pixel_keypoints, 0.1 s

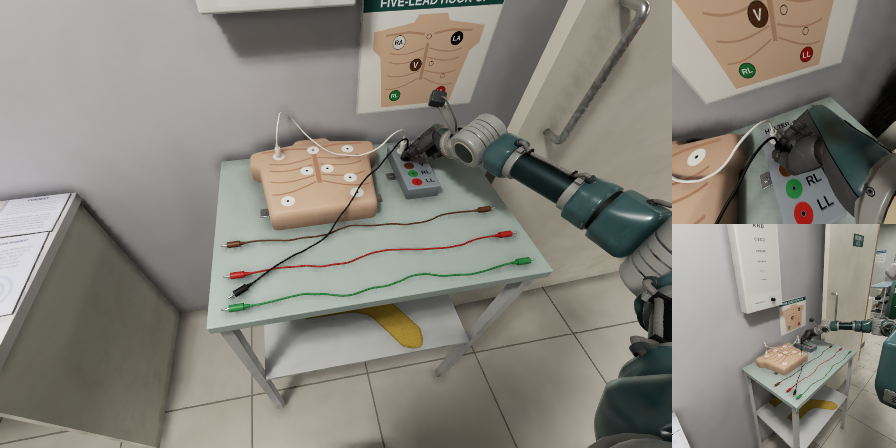R 178 -175 765, -59 26 76, 47 -65 59, 1, tips 18 35 124, 16 56 125, 7 45 63, -10 42 56, -22 42 51. Base. Head -10 50. Camera 530, 0 -64 -77

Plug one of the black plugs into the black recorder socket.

R614353499571393502573388496t502533484i507470483m500500500r499500501l501499501 B500500500
